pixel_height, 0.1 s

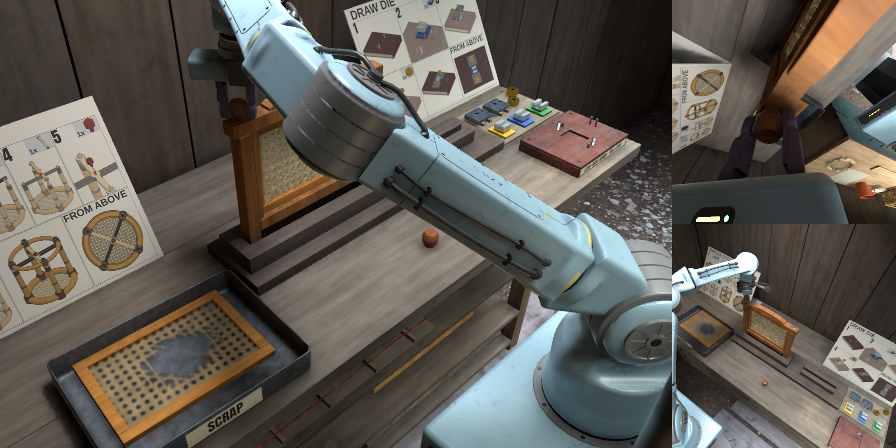R -130 473 860, -1 100 -1, 100 1 -6, 29. Base. Camera 779, 0 63 78, 100 0 0

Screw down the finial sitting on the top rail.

R247109305500499500514 B500500500
